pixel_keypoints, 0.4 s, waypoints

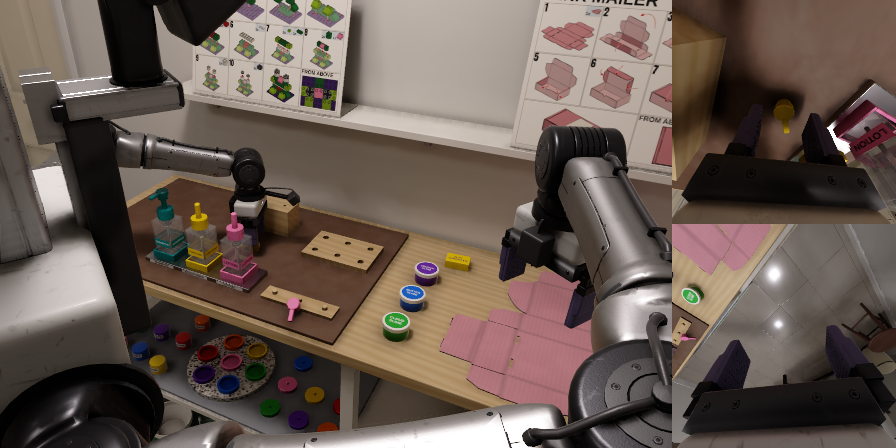R 257 81 659, -1 86 50, 50 44 -74, 94. L -198 23 1282, -1 86 51, -14 50 -85, 51. Base. Camera 728, 1 -86 -51

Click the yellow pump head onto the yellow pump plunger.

R728469500 L414464513415538518421521506 B500500500
